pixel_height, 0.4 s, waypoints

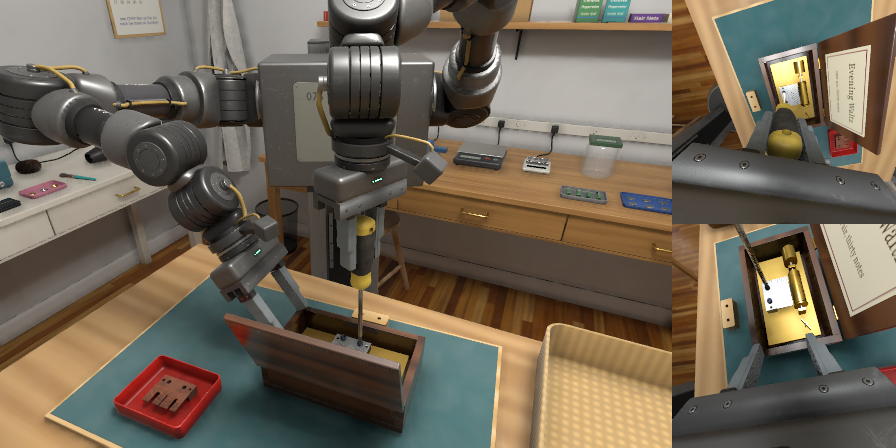R -74 406 480, 53 82 -22, -38 0 -92, 59. L 29 279 450, 0 100 -1, -75 0 -66, 32. Camera 488, 0 47 88, 100 1 0

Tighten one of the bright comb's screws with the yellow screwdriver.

R287317078501500500501 L360245221500438500468
